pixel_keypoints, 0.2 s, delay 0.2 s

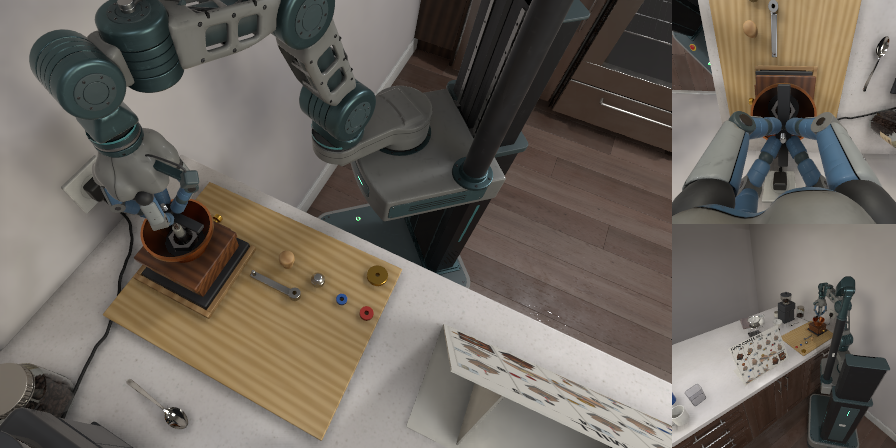R -270 -25 678, 0 50 87, -95 28 -17, 16, tips 0 -18 157, 17 0 158, 0 18 157, -19 0 157. Base. Camera 1699, 1 -50 -87

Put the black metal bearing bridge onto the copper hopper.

R310430561344491549331496553t500511495i481500489m499483491r520500489 B500500500
